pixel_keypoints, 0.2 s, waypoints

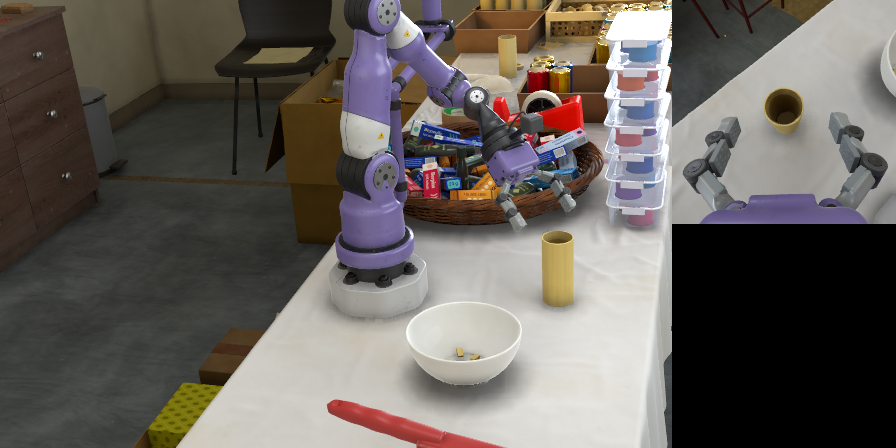R 305 -7 1374, 45 84 -31, -86 30 -42, 82. Camera 722, -10 -90 -42

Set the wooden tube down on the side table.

R664336487729428492674457493
